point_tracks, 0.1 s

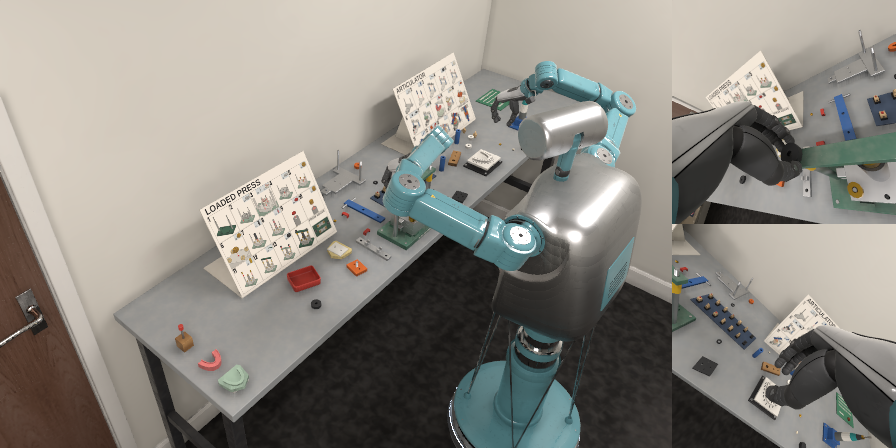R 569 -352 2109, 0 76 65, -75 -42 50, 28, tips 15 25 124, 23 69 125, 7 68 126. L 196 -114 1948, 0 77 64, 98 12 -15, 24, tips 15 -26 124, 24 -65 125, 6 -65 125. Base. Camera 1388, 0 -76 -64
0: (508.6, 87.5, 2.031)
1: (508.6, 121.9, 2.097)
2: (496.1, 117.1, 2.121)
3: (0.015, 0.025, 0.124)
4: (0.023, 0.069, 0.125)
5: (0.007, 0.068, 0.126)
10: (400.0, 154.6, 1.871)
11: (404.5, 187.4, 1.945)
12: (390.6, 185.8, 1.952)
13: (0.015, -0.026, 0.124)
14: (0.024, -0.065, 0.125)
15: (0.006, -0.065, 0.125)
base: (0.000, 0.000, 0.000)

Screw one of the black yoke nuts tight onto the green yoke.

3: (0.015, 0.026, 0.124)
10: (399.9, 155.7, 1.874)
11: (402.1, 188.2, 1.949)
12: (392.8, 187.1, 1.953)
13: (0.017, -0.035, 0.122)
14: (0.023, -0.058, 0.123)
15: (0.006, -0.063, 0.123)
